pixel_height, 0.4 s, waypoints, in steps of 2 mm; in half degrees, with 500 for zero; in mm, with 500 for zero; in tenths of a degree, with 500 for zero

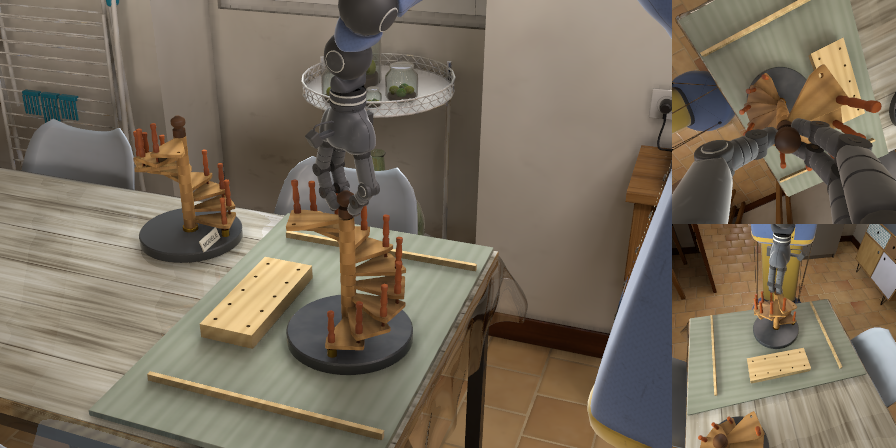R -1 687 1403, -3 100 6, -61 -6 79, 14, tips 0 -18 176, 15 19 177, -15 17 178. Base. Camera 1735, -1 46 89, 100 3 0

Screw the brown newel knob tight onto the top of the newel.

R346200524500546499486t500509497i500493498m500493498 B500500500
